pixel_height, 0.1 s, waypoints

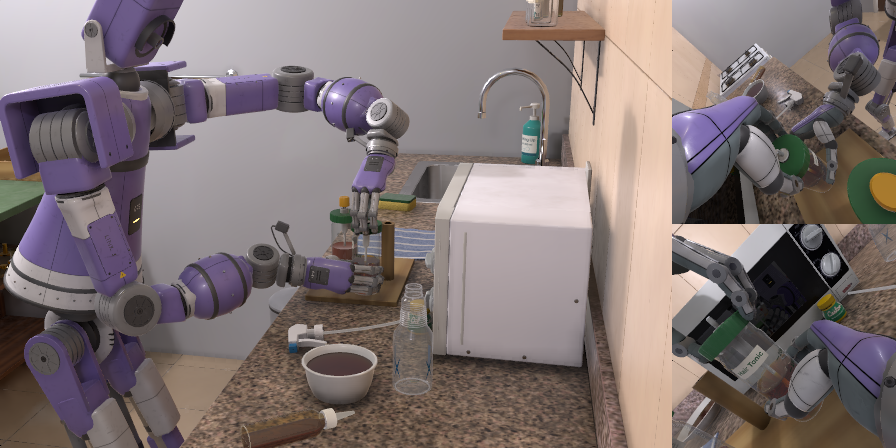R 60 586 1628, 75 21 63, 65 -1 -76, 47, tips 16 12 124, 21 74 125, 3 75 125, -13 77 121. L 55 488 1629, 0 100 1, 34 -1 94, 56, tips 15 -11 124, 21 -81 126, 4 -81 125, -12 -75 122. Base. Camera 646, 0 29 96, 100 1 0

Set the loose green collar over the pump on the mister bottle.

R368268060500500501486t501519497i500491498m500494499r500498501 L365223158500557500486t499483498i500512499m500506499r500500500 B500500500
